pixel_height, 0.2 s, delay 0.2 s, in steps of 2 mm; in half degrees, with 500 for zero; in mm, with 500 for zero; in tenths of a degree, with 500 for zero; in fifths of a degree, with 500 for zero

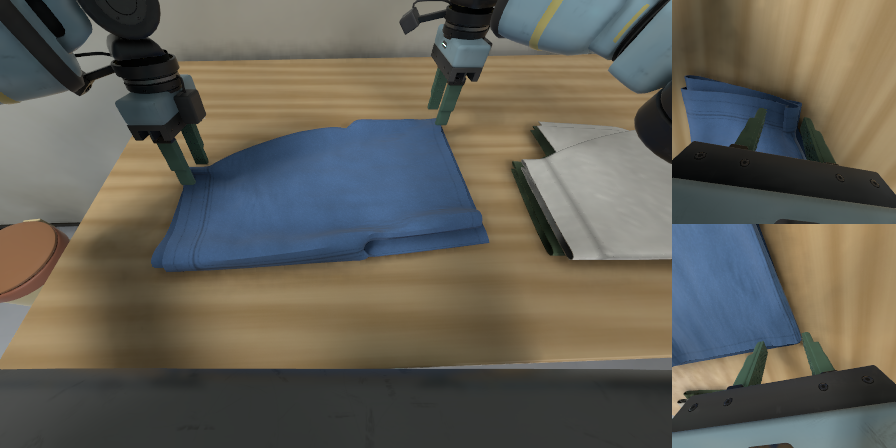R 196 296 442, 0 99 -12, -1 12 99, 49. L -233 302 299, 0 98 -22, -1 22 98, 49. Base. Head 0 58. Camera 1128, 0 85 53, 100 0 0

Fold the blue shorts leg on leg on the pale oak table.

R437107417504500500501 L193163413505500500501 B500500500 E500499
